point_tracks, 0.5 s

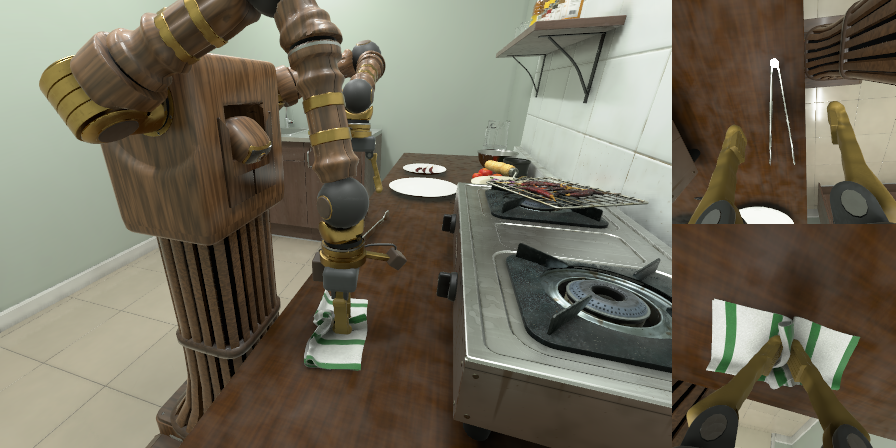R 12 162 523, 1 92 39, -15 39 -91, 4. L 48 -92 782, 0 95 31, -99 -5 15, 100. Camera 369, -1 -92 -39
0: (342.0, 257.4, 0.476)
1: (342.9, 316.4, 0.533)
2: (341.1, 326.0, 0.512)
10: (355.7, 135.7, 0.745)
11: (330.6, 185.1, 0.791)
12: (379.0, 186.8, 0.773)

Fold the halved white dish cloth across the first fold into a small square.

0: (341.3, 234.7, 0.461)
1: (342.6, 298.4, 0.517)
2: (340.9, 306.1, 0.499)
10: (355.9, 135.8, 0.745)
11: (330.8, 185.2, 0.791)
12: (379.2, 186.9, 0.773)
